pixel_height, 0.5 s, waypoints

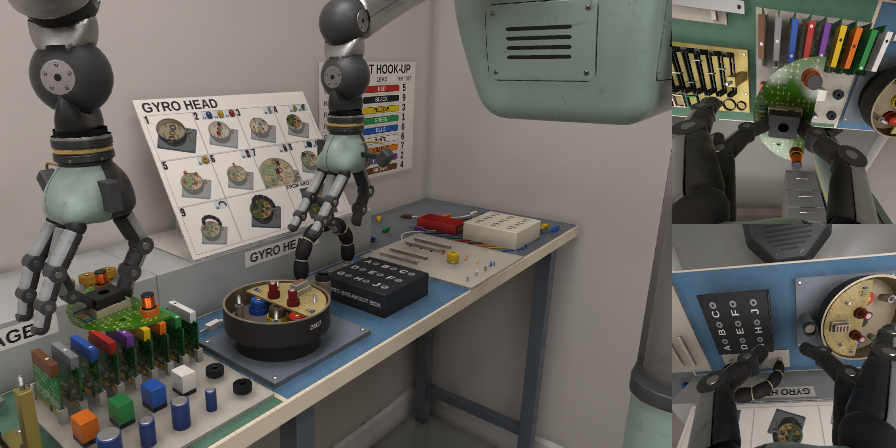R 16 253 892, 1 100 1, -66 1 -75, 36, tips 0 -28 144, 23 101 130, 0 26 147, -23 101 131. L -261 245 579, 2 100 1, 64 -2 76, 28, tips 0 23 144, 23 -77 145, 0 -23 146, -23 -80 145. Base. Camera 427, 0 28 96, 100 0 0

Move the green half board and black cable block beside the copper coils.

R300243154500500500501t500500500i500502498m500500500r500502498 L097291182499500500484t500486495i500500500m500521492r500500500 B500500500
